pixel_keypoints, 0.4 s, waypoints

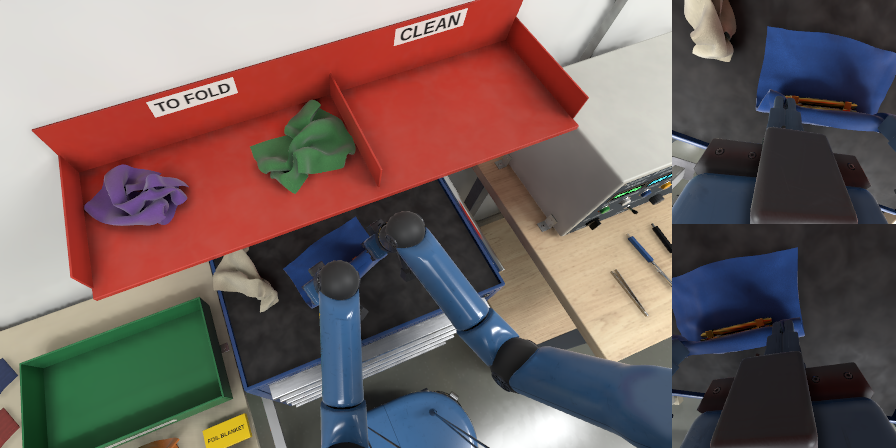R 93 52 996, -18 18 97, 79 -55 25, 4. L -37 142 954, -19 17 97, 79 -55 25, 4. Base. Camera 991, -2 -44 -90

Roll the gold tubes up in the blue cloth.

R550518505532533505539525505 L491585505485584503479590505
